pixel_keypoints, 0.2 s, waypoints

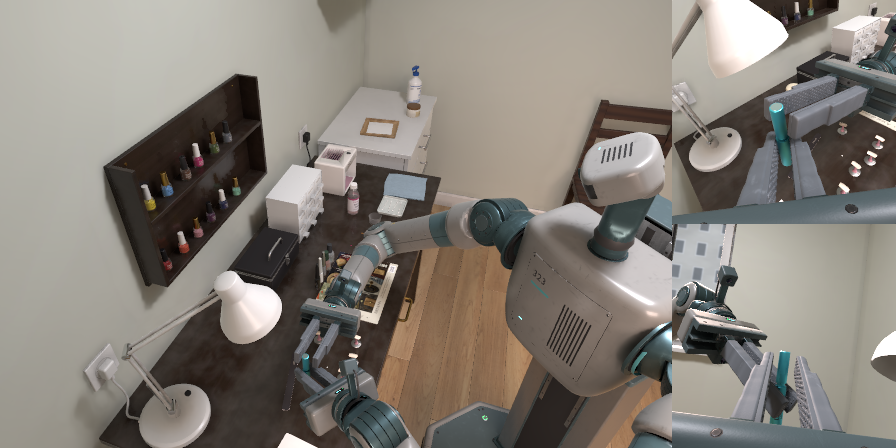R -56 262 918, -30 37 -88, -95 -19 25, 27. L -61 299 937, -49 -7 87, 83 -35 43, 15. Camera 1094, 0 -79 -62

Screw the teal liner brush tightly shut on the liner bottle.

R491627484483698500461689500 L497755499475714498463724501
